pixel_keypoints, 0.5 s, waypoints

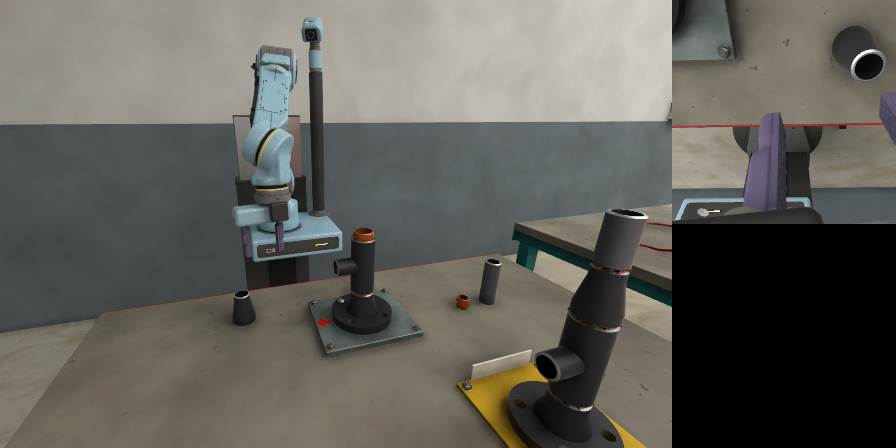R -121 43 619, 3 97 26, -89 15 -44, 53. Base. Camera 406, 0 -95 -32

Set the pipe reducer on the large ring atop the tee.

R410495531431569538398581540 B500500500
